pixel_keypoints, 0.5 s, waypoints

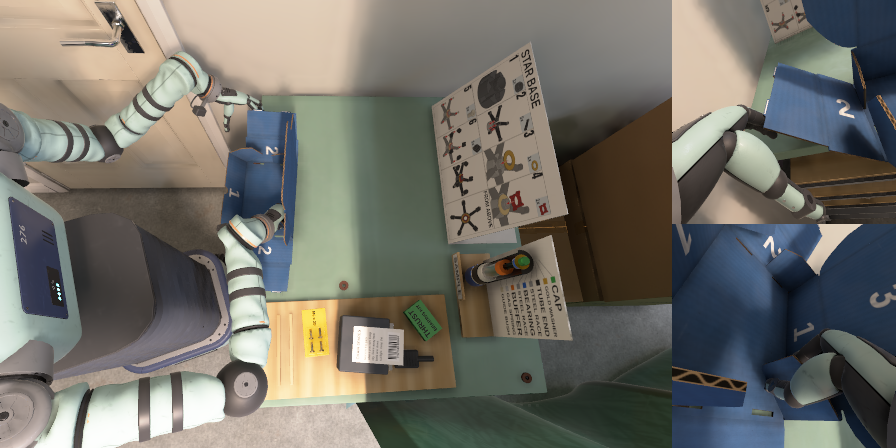R -139 1 942, 12 35 93, 50 -83 24, 0, tips 17 33 103, 15 43 105, 4 41 103. L -247 -275 980, 6 54 84, -89 41 -20, 81, tips 13 11 103, 18 -90 104, 3 -90 105. Base. Camera 930, 7 -27 -96

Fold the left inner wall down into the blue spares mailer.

R433475512445507510449497511t498516493i501485494m500498499 L386290429383359441422347428t500500500i500500500m500500500 B500500500
